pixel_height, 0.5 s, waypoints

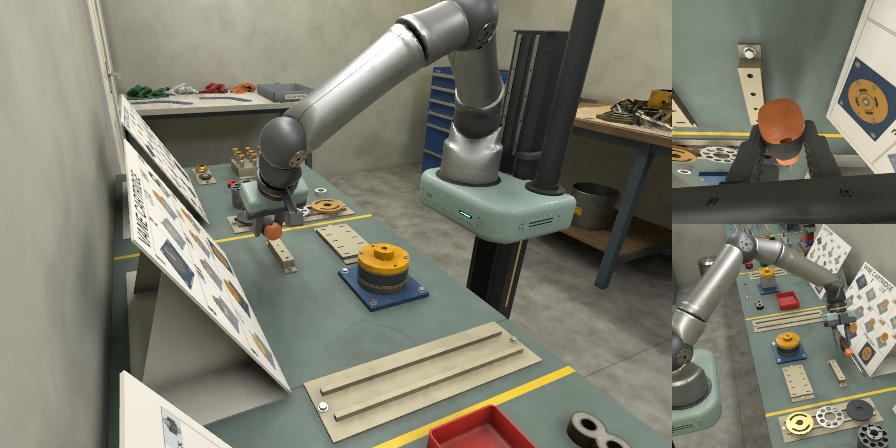R -124 347 732, -23 85 47, -86 5 -51, 33. Base. Camera 447, 1 42 91, 100 -2 0

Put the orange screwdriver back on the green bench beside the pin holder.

R261254035504502509468
